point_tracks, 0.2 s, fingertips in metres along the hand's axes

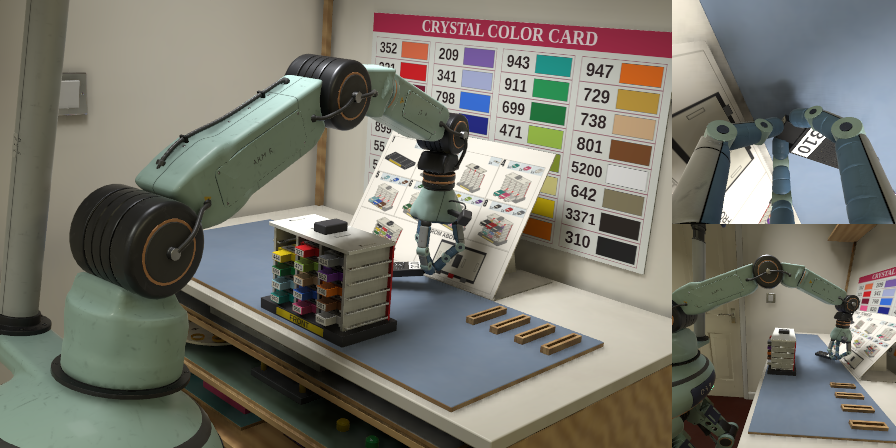R 181 77 1559, -4 96 27, -100 -5 5, 14, tips 0 -9 141, 17 5 145, -17 5 145. Base. Camera 527, 5 -96 -26
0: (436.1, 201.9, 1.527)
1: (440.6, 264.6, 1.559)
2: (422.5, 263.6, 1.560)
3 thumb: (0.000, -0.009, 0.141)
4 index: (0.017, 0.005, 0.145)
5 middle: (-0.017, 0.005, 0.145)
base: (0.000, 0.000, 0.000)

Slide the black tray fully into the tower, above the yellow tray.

0: (423.0, 184.0, 1.491)
1: (424.0, 248.6, 1.521)
2: (413.1, 247.4, 1.526)
3 thumb: (0.000, -0.001, 0.137)
4 index: (-0.008, -0.004, 0.130)
5 middle: (0.007, -0.004, 0.130)
